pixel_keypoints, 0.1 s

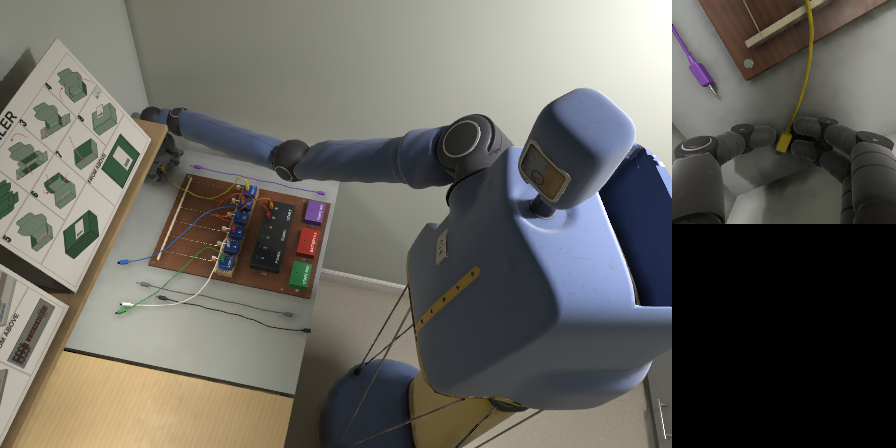R -607 -188 1903, -11 55 83, -64 60 -48, 19, tips 0 -21 158, 15 20 160, -15 20 160. Base. Camera 1557, 12 -54 -83

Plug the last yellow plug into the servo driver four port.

R324387502332417500327424503t500500500i500500499m500500500 B500500500
